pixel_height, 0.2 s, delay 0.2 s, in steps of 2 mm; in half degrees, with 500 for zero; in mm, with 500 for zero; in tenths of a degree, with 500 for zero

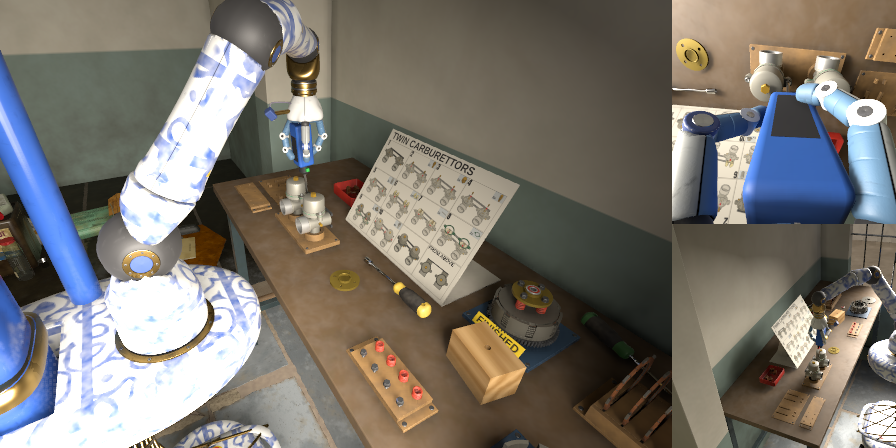R -69 330 874, 1 100 -1, -7 1 100, 38, tips 0 -22 142, 37 0 144, -11 19 142. Base. Camera 1410, 1 52 85, 100 -2 0

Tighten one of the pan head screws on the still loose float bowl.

R306150545500486501485t500522489i454491476m524477479 B500500500
